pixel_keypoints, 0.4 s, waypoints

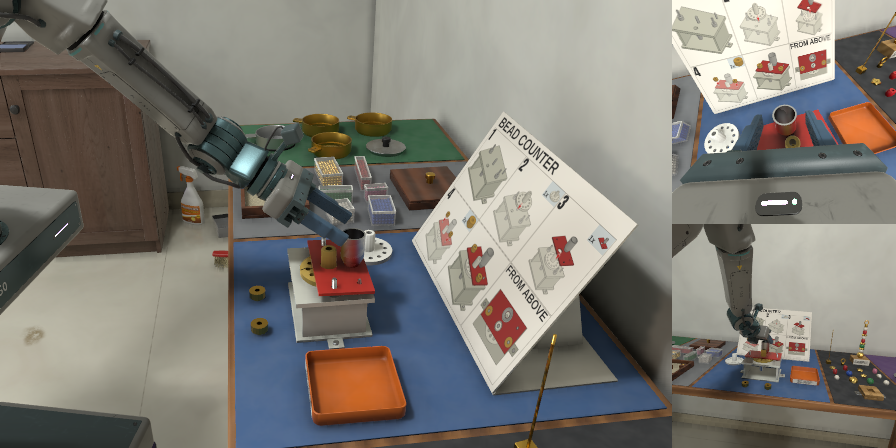R 7 3 978, 82 53 20, -10 48 -87, 61. Camera 636, 2 -87 -49

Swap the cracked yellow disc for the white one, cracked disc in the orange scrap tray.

R457471516521514515517552516
